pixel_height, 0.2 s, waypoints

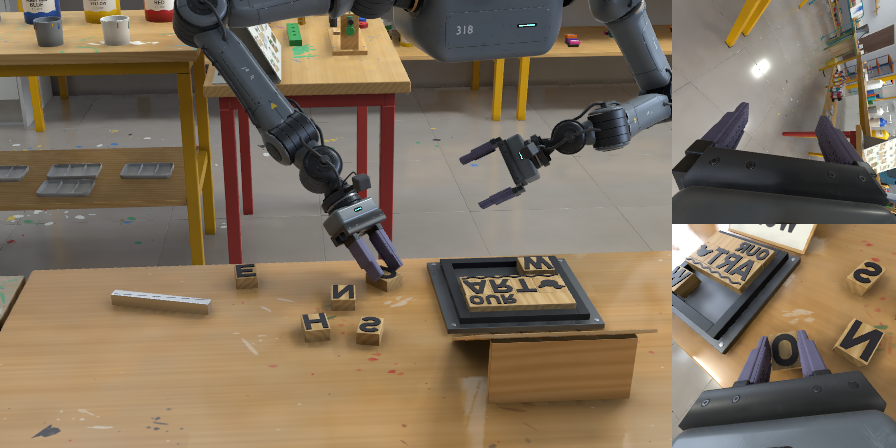R 78 728 1435, 53 67 -53, -71 0 -71, 39. L 285 718 1811, -87 49 8, -33 -70 63, 94. Base. Camera 760, 0 41 91, 100 1 0

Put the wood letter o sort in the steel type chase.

R384251062500501500489 L475181040499500500500 B500500500
